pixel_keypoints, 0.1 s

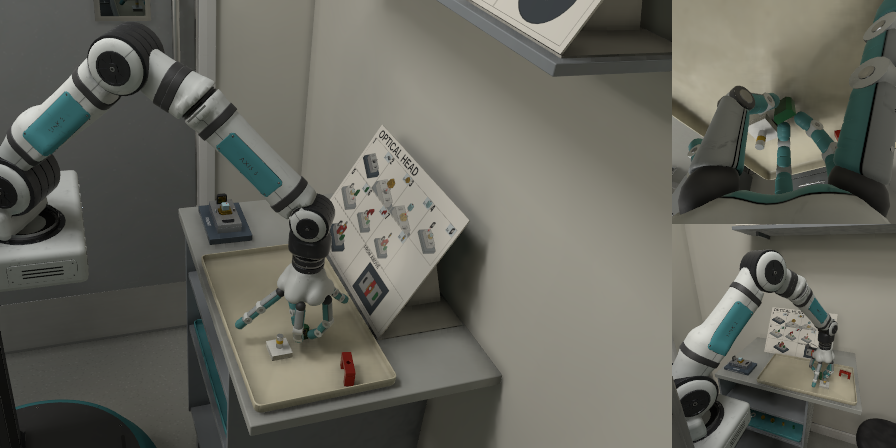R -66 201 1405, -10 84 53, 46 51 -72, 29, tips 0 -23 146, 112 -36 130, 13 18 147, -13 18 147, -113 -37 129. Base. Camera 1808, 10 -84 -53

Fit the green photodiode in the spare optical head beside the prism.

R470579500461643498469663502t500504500i501500499m497497500r502497500l500499500 B500500500
